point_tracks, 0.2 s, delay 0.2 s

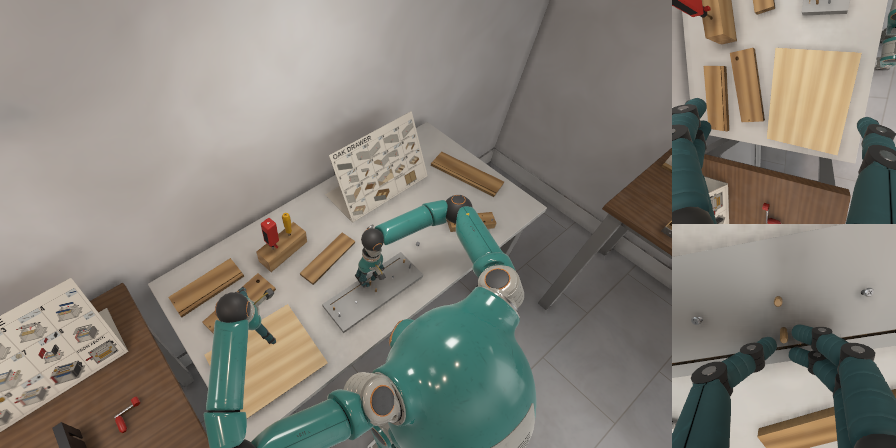R 121 198 1542, 2 64 77, -87 40 -30, 12, tips 0 -16 146, 12 16 147, -12 12 145. L -215 247 1152, 3 27 96, 60 76 -23, 126, tips 0 80 143, 12 -79 144, -12 -79 144. Base. Camera 1403, -2 -60 -80
0: (370.0, 259.2, 1.449)
1: (372.4, 276.4, 1.547)
2: (364.8, 280.3, 1.537)
3: (0.000, -0.016, 0.146)
4: (0.012, 0.016, 0.147)
5: (-0.012, 0.012, 0.145)
10: (244.3, 311.8, 1.037)
11: (270.1, 337.5, 1.136)
12: (239.6, 293.2, 1.169)
13: (0.000, 0.080, 0.143)
14: (0.012, -0.079, 0.144)
15: (-0.012, -0.079, 0.144)
base: (0.000, 0.000, 0.000)

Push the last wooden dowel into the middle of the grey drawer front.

0: (369.9, 258.9, 1.447)
1: (372.9, 275.8, 1.545)
2: (364.2, 280.3, 1.534)
3: (0.000, -0.017, 0.146)
4: (0.012, 0.017, 0.146)
5: (-0.012, 0.016, 0.147)
